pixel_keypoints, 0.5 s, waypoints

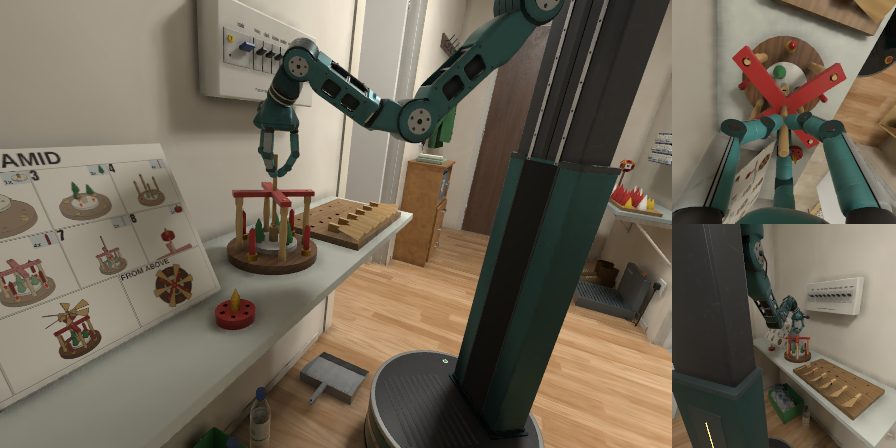R -140 -122 758, -9 94 32, 75 28 -61, 4, tips 0 -10 151, 9 5 151, -9 5 151. Base. Camera 1112, 9 -94 -32

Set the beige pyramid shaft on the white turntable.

R440348506435426510443430501t500520488i476485481m524485481
